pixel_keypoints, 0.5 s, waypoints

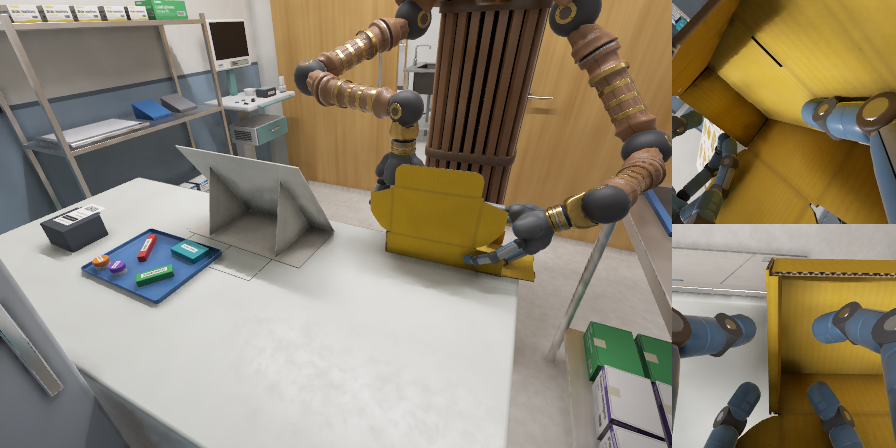R 173 -28 929, 3 86 52, 37 47 -80, 66, tips 0 -43 179, 43 0 179, 0 42 179, -43 0 179. L 350 53 862, -75 33 57, 54 81 24, 110, tips 0 33 181, 100 0 179, 0 -97 179, -60 0 179. Base. Camera 549, -4 -86 -52

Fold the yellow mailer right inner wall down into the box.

R564440515552488512566508522t500500500i499500499m500500500r500500500 L683510503644562506621497500t500514494i500500500m500500500r500500500 B500500499
